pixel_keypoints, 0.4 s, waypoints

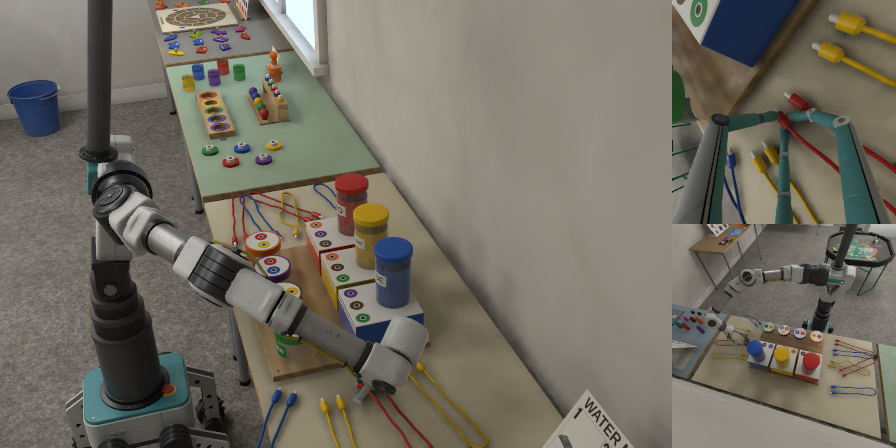R 61 359 1680, -23 48 85, 44 83 -35, 17, tips 0 -16 198, 12 7 198, -12 7 198. Base. Camera 1224, -3 -84 -54

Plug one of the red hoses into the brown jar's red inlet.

R543721500524735500527748504t500508498i489493496m511493496 B500500500
